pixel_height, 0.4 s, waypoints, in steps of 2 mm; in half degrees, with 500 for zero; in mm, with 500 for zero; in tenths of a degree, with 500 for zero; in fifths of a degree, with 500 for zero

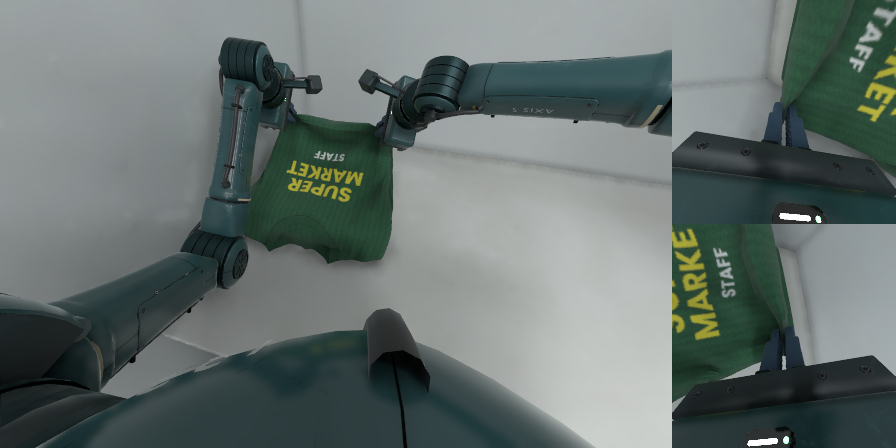R 99 267 514, -21 65 73, 20 -70 69, 7. L -105 265 574, 13 70 71, -20 72 -67, 7. Base. Head 10 48. Camera 1262, 0 74 67, 100 0 0

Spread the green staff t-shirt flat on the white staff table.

R382130489499500500499 L295116490499499500499 B500500500
